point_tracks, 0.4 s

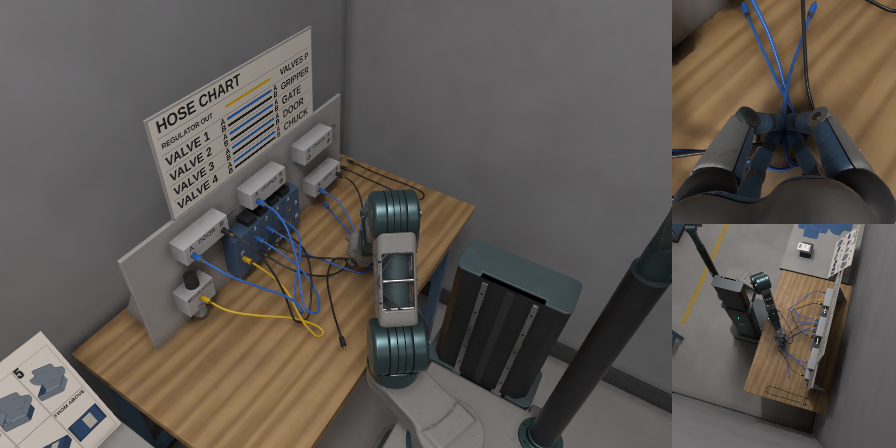R 75 79 1525, -8 12 99, 76 66 -2, 4, tips 0 -9 155, 10 0 156, 0 13 157, -13 0 157. Base. Camera 1146, 1 -73 -69
0: (365.1, 246.2, 1.406)
1: (356.9, 246.5, 1.525)
2: (362.7, 251.6, 1.525)
3: (0.000, -0.009, 0.155)
4: (0.010, 0.000, 0.156)
5: (0.000, 0.013, 0.157)
6: (-0.013, 0.000, 0.157)
base: (0.000, 0.000, 0.000)

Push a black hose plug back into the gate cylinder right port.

0: (365.7, 247.3, 1.399)
1: (357.9, 248.2, 1.518)
2: (362.9, 252.5, 1.518)
3: (0.000, 0.001, 0.149)
4: (-0.009, 0.000, 0.143)
5: (0.000, -0.009, 0.144)
6: (0.010, 0.000, 0.143)
